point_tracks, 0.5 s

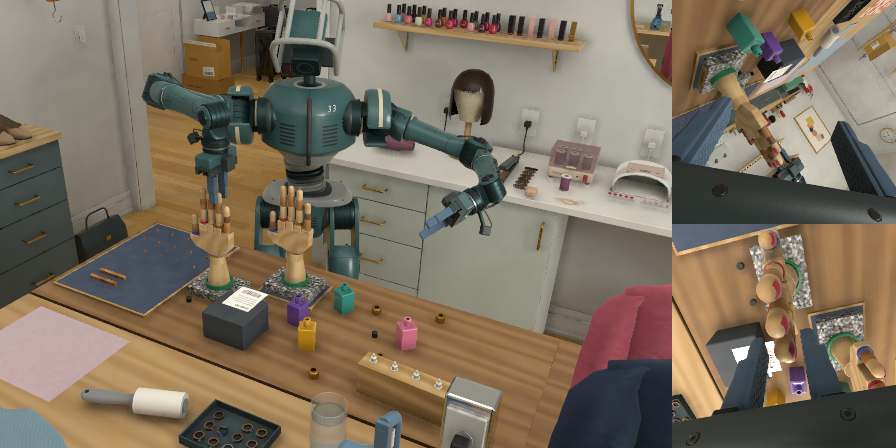R -295 -71 1629, -4 89 45, 45 -38 81, 29. L 234 12 1666, -84 50 -19, 3 -30 -95, 86. Base. Camera 960, 3 -89 -45
0: (215.0, 149.7, 1.575)
1: (211.4, 198.3, 1.609)
2: (223.0, 191.5, 1.649)
10: (464.1, 204.5, 1.688)
11: (429.9, 221.6, 1.616)
12: (423.1, 233.7, 1.716)
base: (0.000, 0.000, 0.000)

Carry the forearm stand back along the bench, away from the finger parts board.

0: (183.9, 122.9, 1.547)
1: (180.9, 172.9, 1.581)
2: (193.4, 166.7, 1.621)
10: (436.5, 175.2, 1.696)
11: (399.0, 203.6, 1.661)
12: (408.1, 211.4, 1.759)
